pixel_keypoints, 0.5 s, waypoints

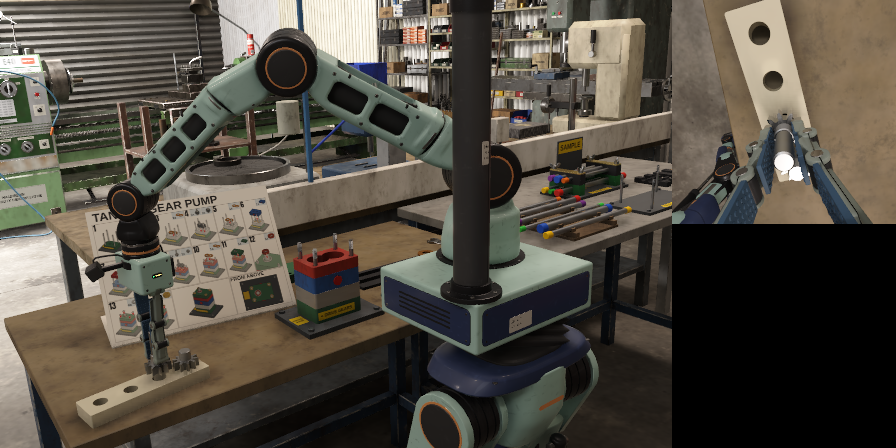R -325 225 1190, 6 96 27, -68 -16 72, 21. Base. Camera 608, -5 -96 -27

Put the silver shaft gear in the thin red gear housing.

R329528509341624512333617506 B500500500
